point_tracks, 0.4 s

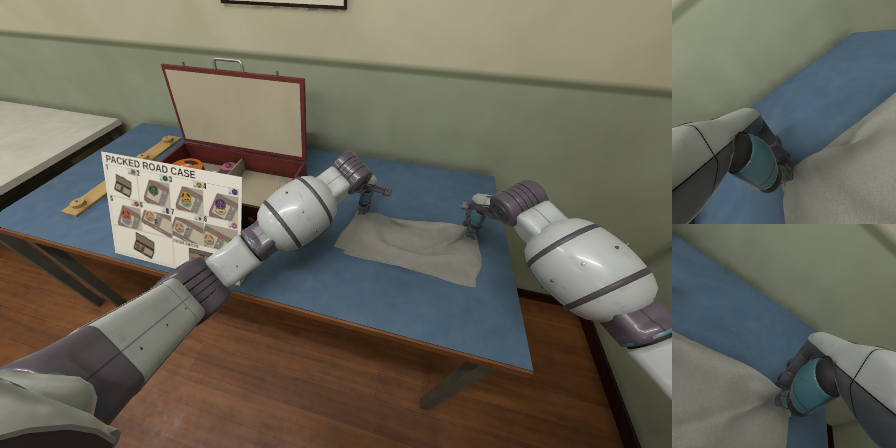R 420 14 829, 1 67 75, 31 -71 63, 0, tips 21 46 154, 31 63 155, 4 58 153. L 94 -56 900, 0 67 74, -32 70 -64, 0, tips 24 -48 153, 31 -59 154, 11 -61 155. Base. Head 15 48. Camera 660, 0 -67 -74
0: (485.1, 199.4, 0.740)
1: (469.4, 229.9, 0.823)
2: (469.3, 225.3, 0.835)
3: (0.021, 0.046, 0.154)
4: (0.031, 0.063, 0.155)
5: (0.004, 0.058, 0.153)
10: (365.9, 178.3, 0.811)
11: (362.1, 208.4, 0.894)
12: (363.6, 204.5, 0.907)
13: (0.024, -0.048, 0.153)
14: (0.031, -0.059, 0.154)
15: (0.011, -0.061, 0.155)
base: (0.000, 0.000, 0.000)
head: (0.253, 0.830)

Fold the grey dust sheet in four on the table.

0: (485.3, 199.4, 0.738)
1: (469.5, 229.7, 0.822)
2: (469.4, 225.0, 0.835)
3: (0.026, 0.085, 0.135)
4: (0.028, 0.037, 0.142)
5: (0.007, 0.048, 0.147)
10: (366.0, 178.1, 0.810)
11: (362.3, 208.0, 0.894)
12: (363.8, 204.1, 0.906)
13: (0.026, -0.083, 0.137)
14: (0.028, -0.037, 0.142)
15: (0.007, -0.048, 0.148)
